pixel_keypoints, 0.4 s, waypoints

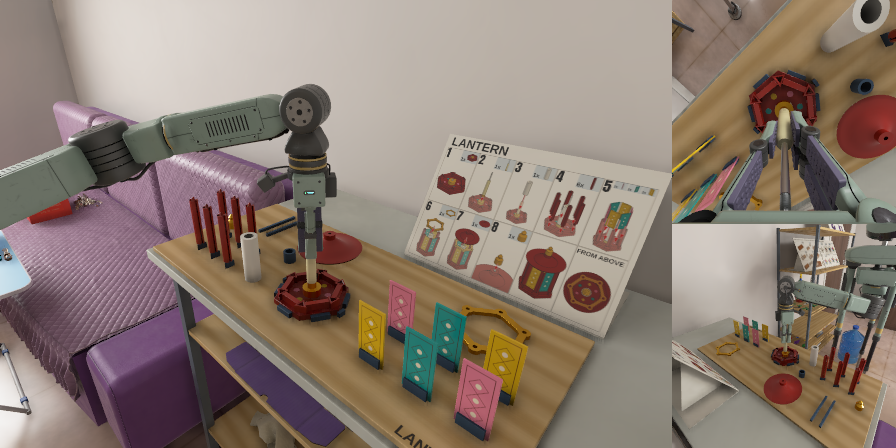R -46 40 735, 0 90 43, -9 -43 90, 16. Base. Camera 480, 0 -90 -43

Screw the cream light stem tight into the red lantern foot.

R472437498474540490474520507
